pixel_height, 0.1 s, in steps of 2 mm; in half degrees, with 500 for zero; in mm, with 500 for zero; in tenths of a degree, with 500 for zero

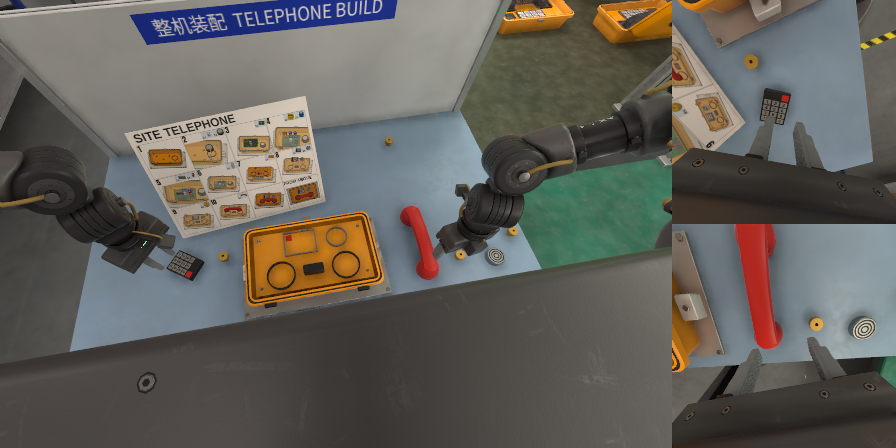R 276 653 256, -1 100 -1, 94 1 33, 64. L -396 628 226, 0 100 0, -41 0 -91, 28. Base. Camera 1560, 0 90 45, 100 0 0

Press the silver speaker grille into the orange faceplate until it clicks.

R479245453500535500500 L162257466 B500500500
